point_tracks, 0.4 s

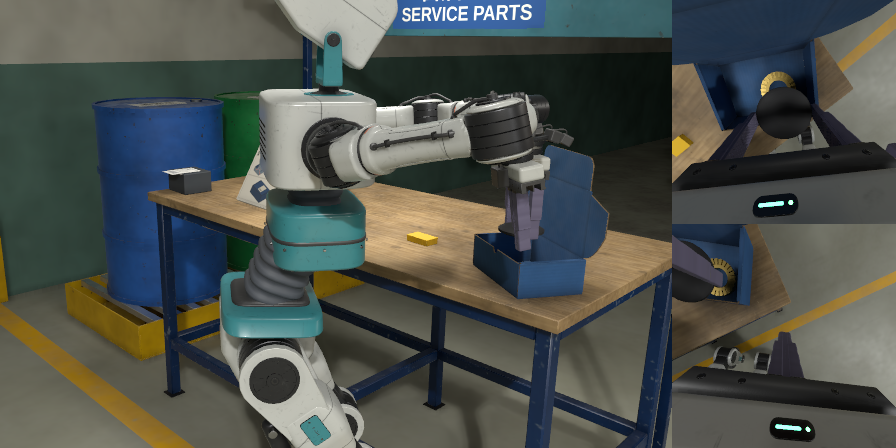R 360 38 1321, 16 94 29, 20 26 -95, 0. L 411 7 1521, -1 97 26, 19 26 -95, 99. Base. Camera 542, 1 -96 -26
0: (516.8, 182.7, 1.286)
1: (519.4, 241.0, 1.330)
2: (524.1, 243.9, 1.311)
10: (524.3, 172.9, 1.490)
11: (532.3, 233.3, 1.465)
12: (508.6, 219.3, 1.578)
base: (0.000, 0.000, 0.000)

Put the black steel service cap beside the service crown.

0: (516.7, 182.8, 1.285)
1: (519.0, 240.8, 1.331)
2: (524.4, 244.2, 1.309)
10: (524.5, 172.6, 1.488)
11: (531.5, 232.5, 1.468)
12: (509.7, 219.5, 1.571)
base: (0.000, 0.000, 0.073)
